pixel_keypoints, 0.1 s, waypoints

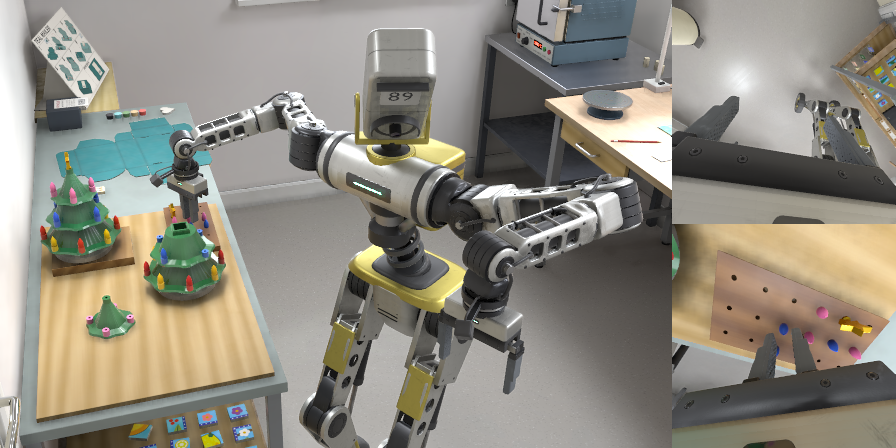R -389 -22 2127, 0 86 51, -76 -33 55, 21. L 221 226 1255, 0 86 51, -74 -35 58, 110. Base. Camera 1942, 0 -86 -51

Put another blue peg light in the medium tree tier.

R351438505 L645620500 B500500500
